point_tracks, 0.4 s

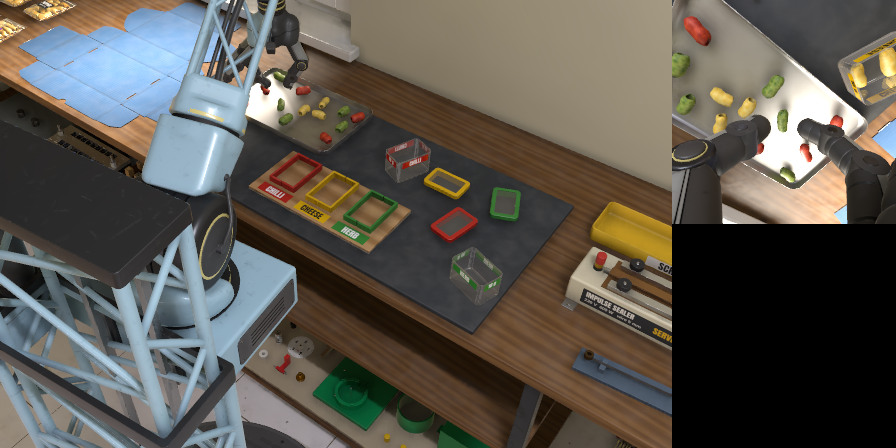R -135 -330 1752, 1 72 70, -100 -3 4, 26, tips 0 -26 176, 30 122 159, 0 24 178, -30 122 159. Base. Camera 1119, 0 -71 -70
0: (272.6, 31.9, 1.668)
1: (286.0, 78.8, 1.751)
2: (265.9, 78.4, 1.753)
3: (0.000, -0.026, 0.176)
4: (0.030, 0.122, 0.159)
5: (0.000, 0.024, 0.178)
6: (-0.030, 0.122, 0.159)
base: (0.000, 0.000, 0.000)

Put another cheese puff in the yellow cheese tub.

0: (313.8, 27.3, 1.700)
1: (325.4, 75.0, 1.778)
2: (305.9, 71.8, 1.789)
3: (0.000, -0.027, 0.176)
4: (0.030, 0.124, 0.157)
5: (0.000, 0.025, 0.178)
6: (-0.030, 0.124, 0.157)
